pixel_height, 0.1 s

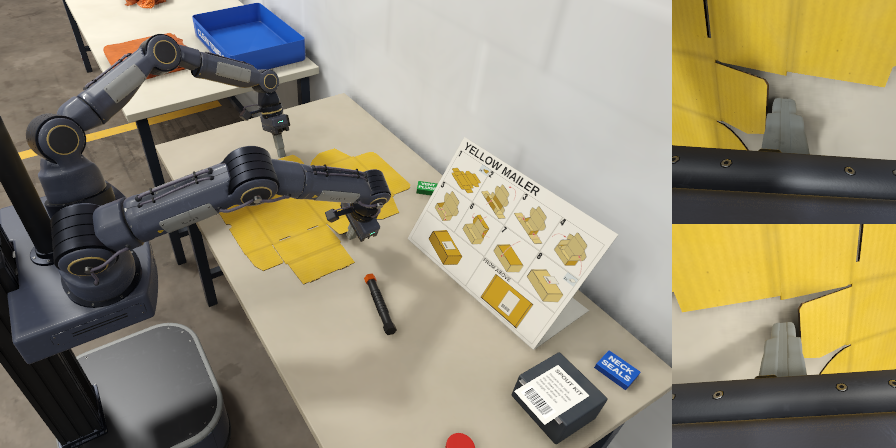R 39 947 1012, -19 93 32, -46 -37 81, 0. L -173 947 1383, 18 93 -33, -46 37 80, 0. Base. Camera 972, 0 67 74, 100 0 0

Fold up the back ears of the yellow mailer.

R349233017500500500500 L282156017500500500500 B500500500
